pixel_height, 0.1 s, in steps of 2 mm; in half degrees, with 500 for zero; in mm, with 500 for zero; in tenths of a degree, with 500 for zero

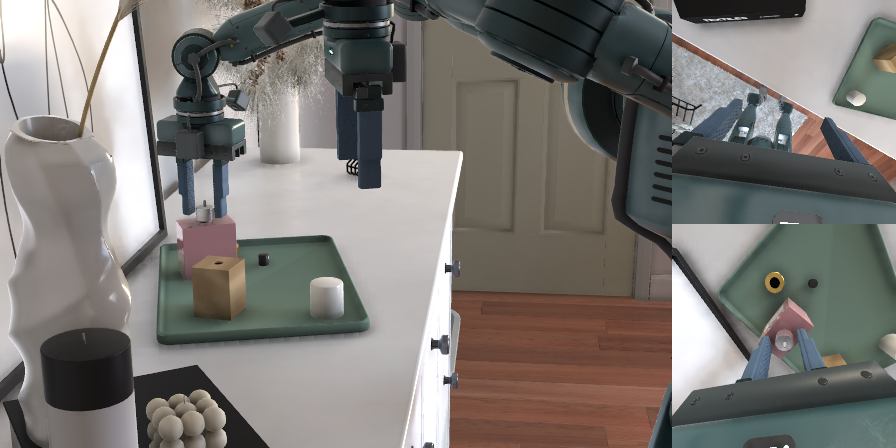R -186 407 1472, 0 100 2, 94 1 -33, 37. L 17 250 1061, 0 100 0, -16 0 99, 110. Base. Camera 1467, 0 28 96, 100 2 0

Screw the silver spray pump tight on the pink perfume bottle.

R204207529500460500500 L357160608 B500500500
